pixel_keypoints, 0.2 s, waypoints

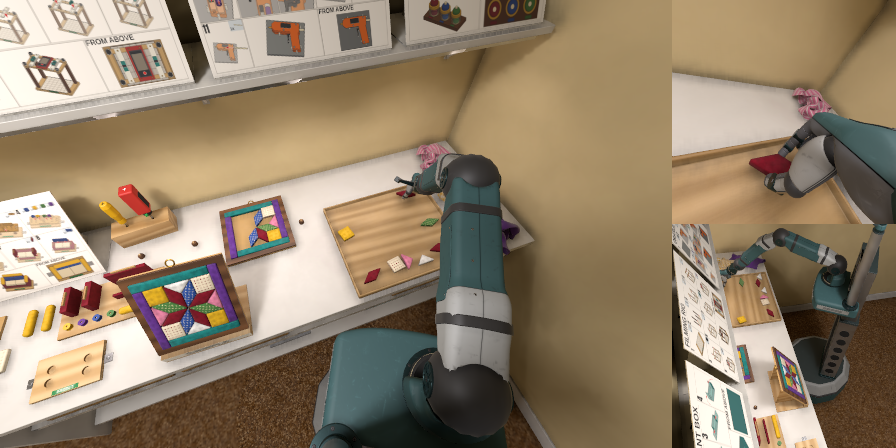R 288 -128 1086, -22 44 87, 48 -73 49, 17, tips 15 23 124, 15 67 126, 7 44 66. Base. Head 9 56. Camera 864, 0 -56 -83

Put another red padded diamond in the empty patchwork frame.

R582418476567449482568443475t500507499i501494498m500500500 B500500500 E500500
